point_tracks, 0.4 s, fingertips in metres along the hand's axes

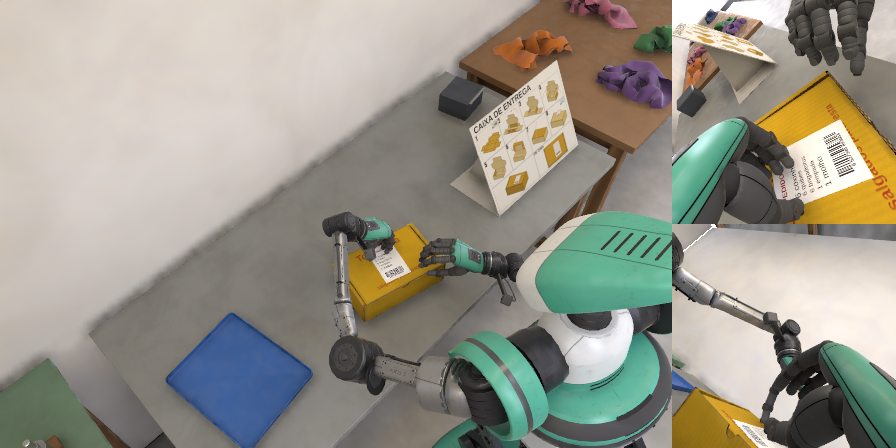R 235 112 1467, -86 25 45, -50 -56 -66, 34, tips 15 22 125, 21 71 126, 4 71 125, -13 72 122, -28 73 109. L 119 77 1553, 9 60 79, -83 48 -28, 32, tips 13 -19 125, 21 -65 126, 4 -66 126, -12 -66 122, -27 -68 109. Base. Camera 1378, -7 -62 -78
0: (472.3, 256.3, 1.413)
1: (431.1, 272.2, 1.485)
2: (422.7, 261.4, 1.449)
3 thumb: (0.015, 0.022, 0.125)
4 index: (0.021, 0.071, 0.126)
5 middle: (0.004, 0.071, 0.125)
6 ring: (-0.013, 0.072, 0.122)
7 little: (-0.028, 0.073, 0.109)
10: (377.8, 224.8, 1.458)
11: (371.1, 256.1, 1.546)
12: (386.7, 246.6, 1.560)
13 thumb: (0.013, -0.019, 0.125)
14 index: (0.021, -0.065, 0.126)
15 middle: (0.004, -0.066, 0.126)
16 ring: (-0.012, -0.066, 0.122)
17 little: (-0.027, -0.068, 0.109)
base: (0.000, 0.000, 0.000)

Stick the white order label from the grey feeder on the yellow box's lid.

0: (483.9, 253.5, 1.398)
1: (443.5, 272.1, 1.477)
2: (431.7, 256.2, 1.426)
3 thumb: (0.015, 0.010, 0.125)
4 index: (0.021, 0.083, 0.126)
5 middle: (0.004, 0.083, 0.125)
6 ring: (-0.013, 0.084, 0.122)
7 little: (-0.028, 0.085, 0.109)
10: (386.7, 231.5, 1.450)
11: (380.8, 261.8, 1.540)
12: (393.9, 253.7, 1.552)
13 thumb: (0.015, -0.028, 0.124)
16 ring: (-0.012, -0.067, 0.122)
